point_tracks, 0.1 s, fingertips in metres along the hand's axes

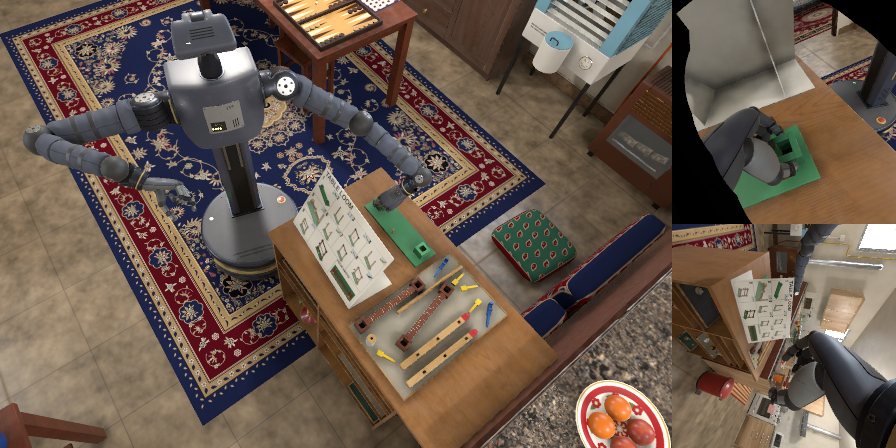R -466 -36 1308, 44 88 18, 82 -48 31, 30, tips 15 16 124, 15 78 125, 6 43 74, -10 40 66, -21 39 60. L 181 -90 1744, -24 23 95, 81 -49 32, 23, tips 15 -19 124, 16 -71 125, 6 -43 70, -10 -40 62, -21 -39 56. Base. Camera 1499, 4 -50 -87
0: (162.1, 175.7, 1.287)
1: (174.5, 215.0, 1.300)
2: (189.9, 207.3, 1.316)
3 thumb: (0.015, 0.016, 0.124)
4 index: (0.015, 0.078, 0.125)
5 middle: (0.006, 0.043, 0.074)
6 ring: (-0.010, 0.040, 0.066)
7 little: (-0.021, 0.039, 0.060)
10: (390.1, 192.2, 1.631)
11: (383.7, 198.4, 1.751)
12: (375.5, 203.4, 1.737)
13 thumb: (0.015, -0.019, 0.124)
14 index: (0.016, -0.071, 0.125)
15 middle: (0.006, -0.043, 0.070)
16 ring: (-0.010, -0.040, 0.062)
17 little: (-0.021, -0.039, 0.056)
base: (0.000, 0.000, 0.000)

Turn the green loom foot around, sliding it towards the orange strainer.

0: (162.2, 175.6, 1.287)
1: (174.6, 215.0, 1.300)
2: (190.1, 207.2, 1.316)
3 thumb: (0.014, 0.015, 0.124)
6 ring: (-0.010, 0.040, 0.067)
7 little: (-0.021, 0.039, 0.059)
10: (391.6, 190.5, 1.635)
11: (383.1, 197.8, 1.752)
12: (378.1, 201.3, 1.743)
13 thumb: (0.019, -0.061, 0.108)
14 index: (0.022, -0.029, 0.106)
15 middle: (0.006, -0.043, 0.067)
16 ring: (-0.010, -0.040, 0.060)
17 little: (-0.020, -0.039, 0.055)
